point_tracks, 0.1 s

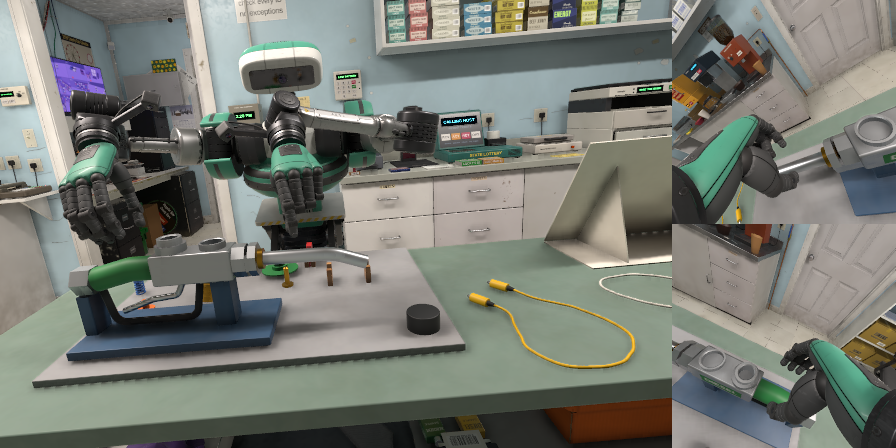R -323 1 591, 35 91 24, 1 25 -97, 58, tips 14 10 124, 21 83 125, 4 83 125, -12 84 121, -28 86 109. L -70 4 598, 11 99 9, -20 -6 98, 25, tips 15 -19 124, 15 -75 126, 6 -43 74, -10 -40 65, -21 -38 58. Base. Camera 329, -9 -96 -26
0: (87.0, 150.2, 0.562)
1: (138.5, 217.9, 0.629)
2: (112.1, 230.9, 0.553)
3: (0.014, 0.010, 0.124)
4: (0.021, 0.083, 0.125)
5: (0.004, 0.083, 0.125)
6: (-0.012, 0.084, 0.121)
7: (-0.028, 0.086, 0.109)
10: (281.2, 148.3, 0.588)
11: (289.2, 224.5, 0.620)
12: (291.8, 226.5, 0.576)
13: (0.015, -0.019, 0.124)
14: (0.015, -0.075, 0.126)
15: (0.006, -0.043, 0.074)
16: (-0.010, -0.040, 0.065)
17: (-0.021, -0.038, 0.058)
base: (0.000, 0.000, 0.000)

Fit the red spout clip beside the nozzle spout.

0: (86.1, 149.3, 0.561)
1: (137.7, 217.2, 0.627)
2: (111.3, 230.2, 0.552)
3: (0.015, 0.010, 0.125)
6: (-0.013, 0.084, 0.121)
10: (281.5, 149.1, 0.587)
11: (289.5, 225.3, 0.620)
12: (292.0, 227.4, 0.576)
16: (-0.010, -0.040, 0.066)
